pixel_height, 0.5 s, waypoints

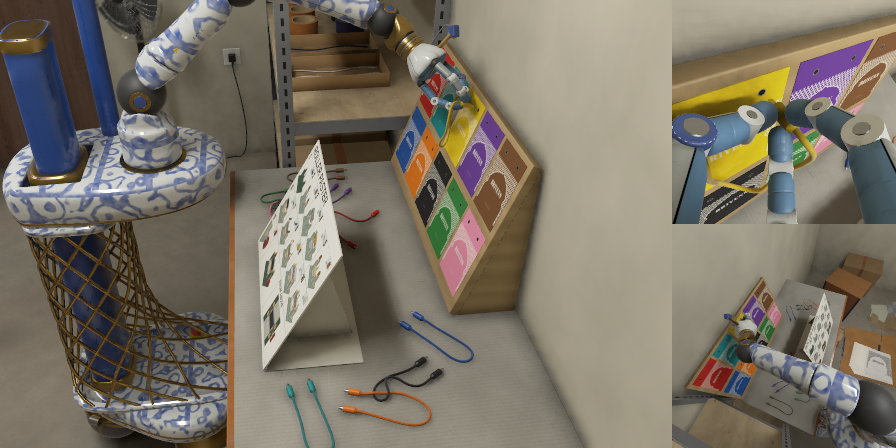R 268 618 1355, 66 52 -55, -67 6 -74, 8, tips 0 -14 147, 11 3 147, -11 3 147. Base. Camera 963, 0 57 82, 100 1 0

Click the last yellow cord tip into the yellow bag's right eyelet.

R462098346500500500492t500500500i488499495m511499495 B500501500
